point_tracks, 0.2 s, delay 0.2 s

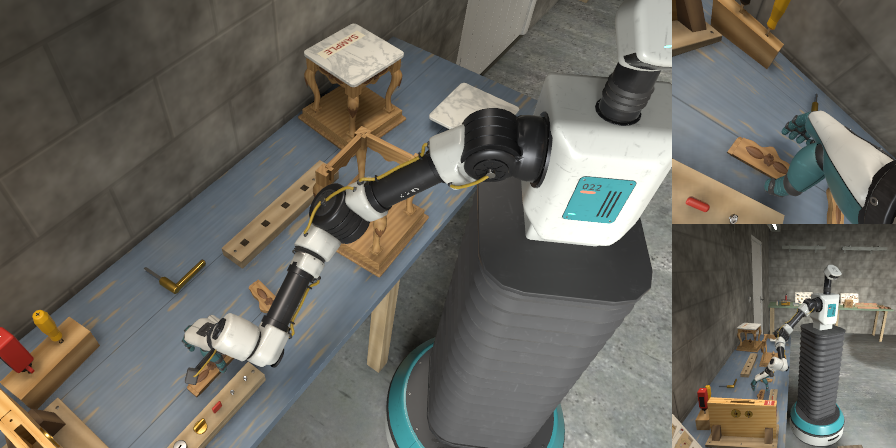R -283 291 1301, 0 61 79, -80 -48 37, 75, tips 15 2 124, 21 92 126, 4 92 125, -13 92 122, -27 90 109. Base. Camera 1268, 0 -62 -79
0: (196.3, 329.6, 1.206)
1: (222.1, 367.7, 1.283)
2: (191.3, 343.5, 1.319)
3: (0.015, 0.002, 0.124)
4: (0.021, 0.092, 0.126)
5: (0.004, 0.092, 0.125)
6: (-0.013, 0.092, 0.122)
7: (-0.027, 0.090, 0.109)
base: (0.000, 0.000, 0.000)

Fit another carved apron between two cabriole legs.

0: (200.0, 341.1, 1.243)
1: (224.7, 377.5, 1.320)
2: (194.6, 353.6, 1.355)
4: (0.021, 0.092, 0.125)
7: (-0.027, 0.093, 0.107)
